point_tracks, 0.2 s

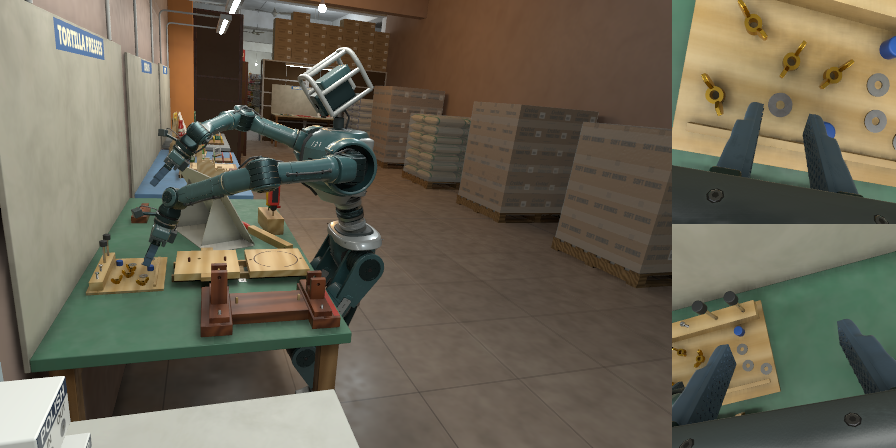R -601 -149 1442, -69 73 4, -26 -30 92, 82. L -570 107 1308, -46 88 14, -31 -31 90, 33. Base. Camera 1387, 8 -95 -29
0: (179.4, 152.0, 1.437)
1: (153.3, 181.5, 1.395)
2: (157.2, 175.4, 1.489)
10: (162.9, 223.7, 1.290)
11: (147.7, 255.1, 1.332)
12: (146.2, 261.8, 1.284)
base: (0.000, 0.000, 0.000)

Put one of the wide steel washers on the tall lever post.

0: (179.4, 152.1, 1.437)
1: (153.2, 181.6, 1.395)
2: (157.1, 175.4, 1.489)
10: (160.2, 229.0, 1.292)
11: (145.4, 260.4, 1.333)
12: (143.9, 267.3, 1.286)
